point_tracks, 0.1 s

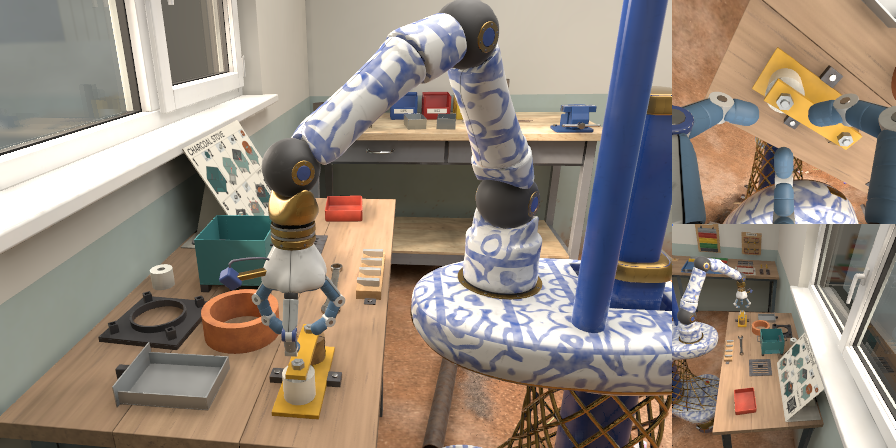R -57 165 728, 0 94 34, 5 -34 94, 46, tips 0 -31 133, 27 15 132, -27 15 132. Base. Camera 523, -2 -93 -36
0: (293.2, 261.1, 0.688)
1: (292.7, 350.6, 0.697)
2: (298.5, 325.5, 0.759)
3: (0.000, -0.031, 0.133)
4: (0.027, 0.015, 0.132)
5: (-0.027, 0.015, 0.132)
base: (0.000, 0.000, 0.000)

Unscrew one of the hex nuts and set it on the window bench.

0: (291.9, 271.8, 0.690)
1: (291.5, 360.2, 0.702)
2: (300.8, 333.7, 0.763)
